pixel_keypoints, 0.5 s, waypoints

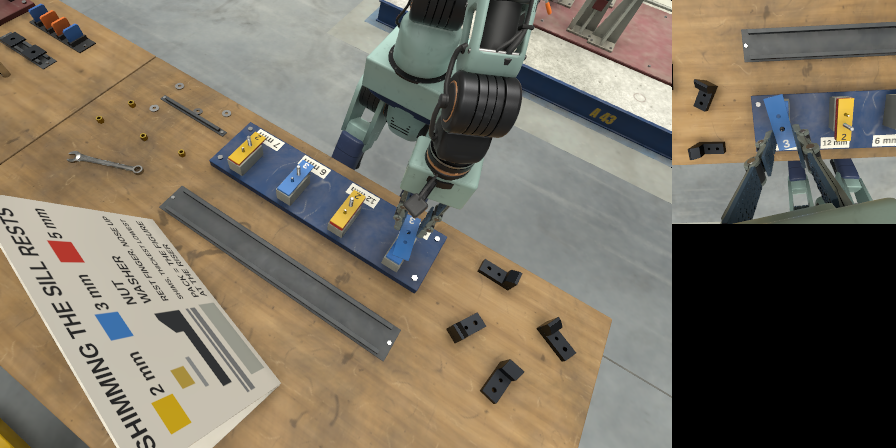R 137 -2 649, -8 47 88, -93 -35 10, 29. Base. Camera 689, 8 -46 -88

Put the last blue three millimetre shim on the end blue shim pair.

R600441529590504523569486528 B500500500
